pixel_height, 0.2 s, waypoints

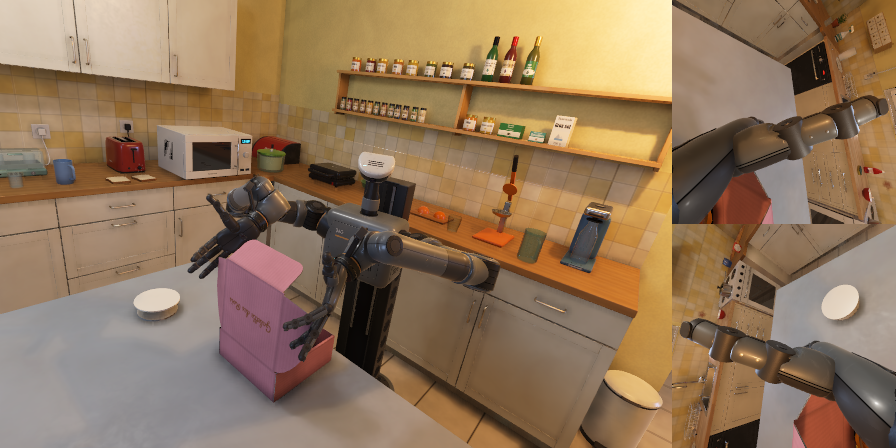R -244 385 768, -12 9 -99, -74 66 15, 96, tips 122 6 51, 28 100 124, 6 153 101, -20 129 110. L -46 384 596, -96 8 -26, -25 -66 71, 96, tips 122 -5 51, 28 -100 125, 6 -155 100, -20 -128 111. Base. Camera 677, 4 34 94, 99 -13 0

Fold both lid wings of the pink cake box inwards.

R222249292499499500500t500500500i500501500m500500500r500500501 L289292293508497500500t500500500i500501500m500499498r500502501 B500500500
